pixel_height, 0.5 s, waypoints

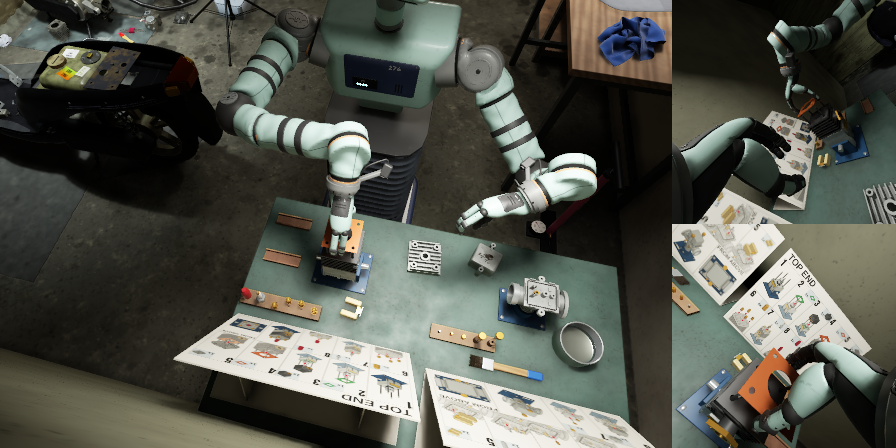R 8 762 373, 1 100 5, -23 5 -97, 71, tips 13 -3 104, 18 82 105, 4 80 105. L 264 729 372, -41 90 -14, 85 44 29, 34, tips 12 -16 104, 17 -62 105, 3 -62 105. Base. Camera 969, -1 89 46, 100 1 0

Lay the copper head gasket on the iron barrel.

R342236188498502503484t500505501i500496500m500501499 L468225240500500500499t500501500i500500500m500499500 B500499500
